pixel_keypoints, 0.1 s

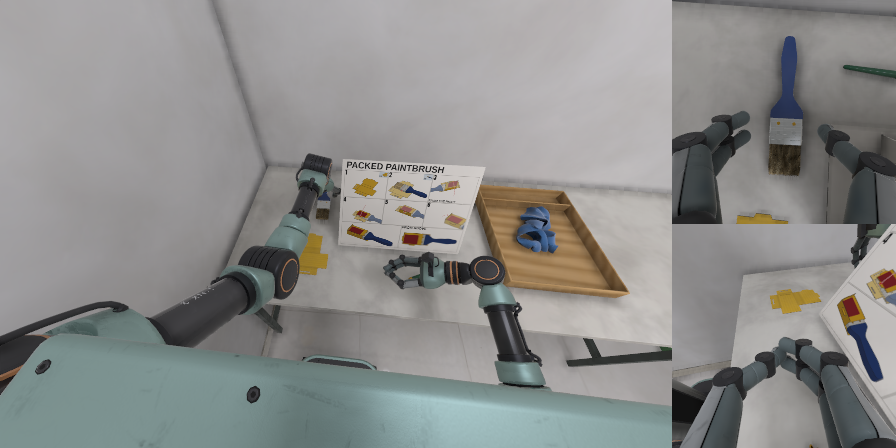R 157 137 652, -85 8 52, 26 -79 56, 0, tips 0 -6 145, 12 2 146, -12 2 146. L -53 -114 856, -1 18 98, 100 7 -1, 75, tips 0 46 146, 12 -45 146, -12 -45 146. Base. Camera 704, 0 -58 -82

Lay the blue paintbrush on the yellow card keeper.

Rt500500500i500499500m500499500 L484443520497460517475458517t500494500i500505500m500505500 B500500500
